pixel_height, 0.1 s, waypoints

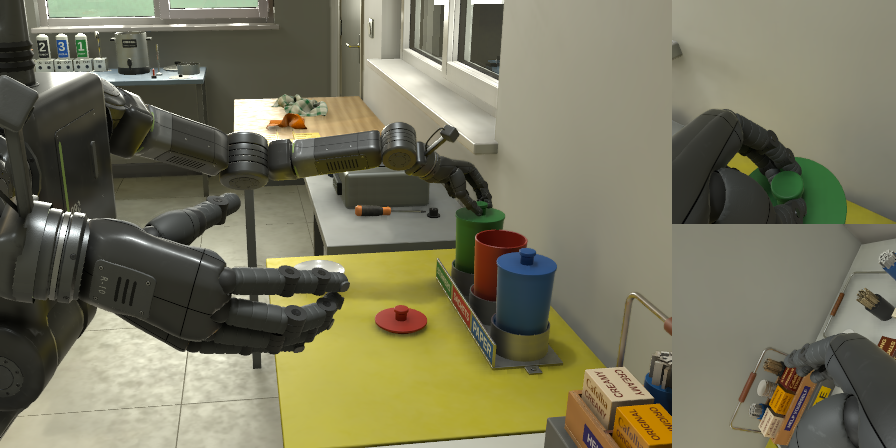R -45 202 509, 65 8 75, 69 34 -64, 96, tips 15 -12 123, 21 106 124, 4 106 125, -13 107 122, -28 104 102. L 288 479 1414, 53 83 -19, -55 16 -82, 15, tips 17 -33 123, 24 -63 127, 6 -62 124, -10 -43 56, -22 -41 51. Base. Camera 662, 0 34 94, 100 0 0

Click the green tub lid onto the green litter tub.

R278243461500500500500 L479208179500499502501t500501500i499499500m500499500r500501500l501501501 B500500500
